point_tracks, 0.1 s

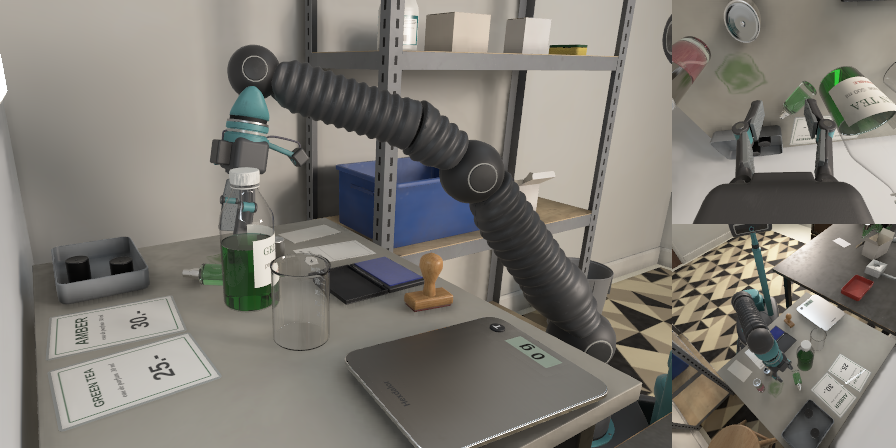R -156 3 772, -15 98 10, 53 17 -83, 53. Camera 317, 1 -95 -30
0: (243.8, 147.3, 0.759)
1: (225.9, 221.2, 0.802)
2: (242.8, 229.2, 0.742)

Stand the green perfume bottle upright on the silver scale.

0: (241.1, 146.8, 0.747)
1: (212.6, 221.2, 0.777)
2: (248.8, 230.3, 0.742)
